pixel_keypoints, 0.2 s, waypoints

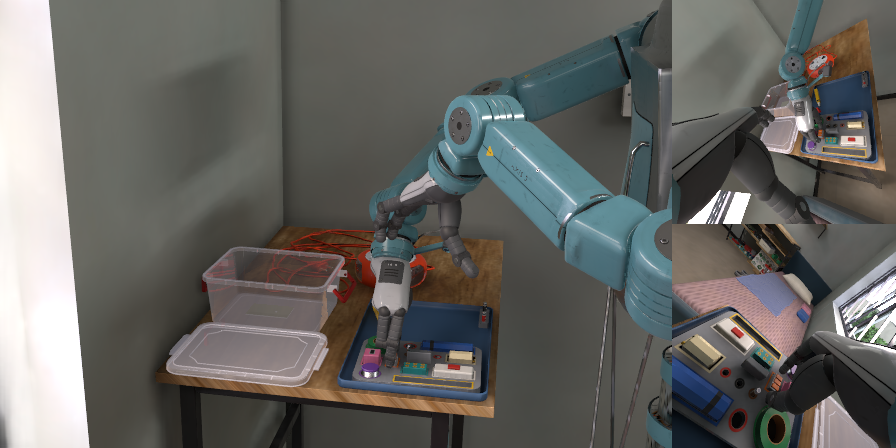R 84 190 1281, -3 96 29, -20 28 -94, 19, tips 15 23 124, 15 71 125, 7 43 73. L 116 48 1096, -1 95 30, 56 25 -79, 96, tips 15 36 106, 21 -129 107, 4 -130 108. Base. Camera 598, 1 -95 -30

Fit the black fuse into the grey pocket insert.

R564548500562655499558668502t500500500i500500500m500500501 L593418500620575500562536500t500500501m500500500 B500500500
